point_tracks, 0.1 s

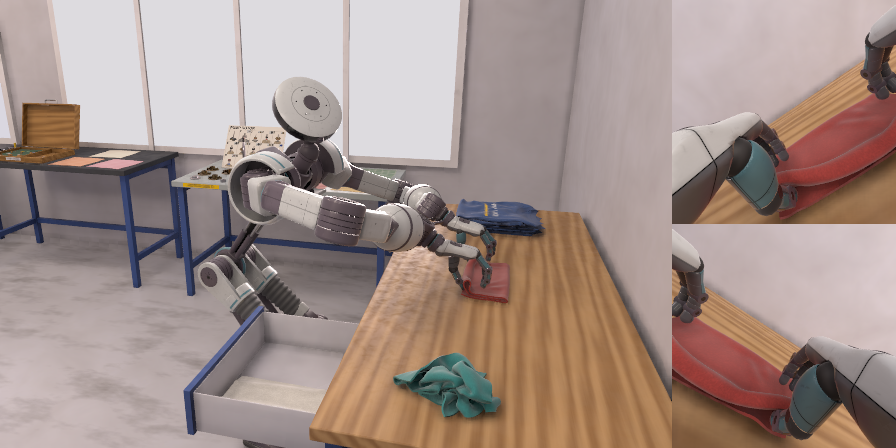R 445 190 1806, 32 93 19, 90 -23 -38, 43, tips 21 26 153, 30 90 154, 6 90 154. L 518 122 2014, 33 93 19, -89 24 39, 44, tips 21 -26 153, 30 -90 154, 6 -90 155. Base. Camera 1587, 0 -95 -31
0: (461.8, 247.5, 1.783)
1: (462.5, 283.3, 1.818)
2: (481.9, 279.6, 1.794)
3: (0.021, 0.026, 0.153)
4: (0.030, 0.090, 0.154)
5: (0.006, 0.090, 0.154)
10: (468.7, 225.9, 1.991)
11: (469.4, 258.4, 2.026)
12: (486.8, 254.7, 2.002)
13: (0.021, -0.026, 0.153)
14: (0.030, -0.090, 0.154)
15: (0.006, -0.090, 0.155)
base: (0.000, 0.000, 0.000)

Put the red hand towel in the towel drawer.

0: (460.6, 246.9, 1.783)
1: (461.3, 282.7, 1.818)
2: (480.7, 278.9, 1.794)
10: (467.7, 225.1, 1.991)
11: (468.4, 257.6, 2.026)
12: (485.8, 253.9, 2.001)
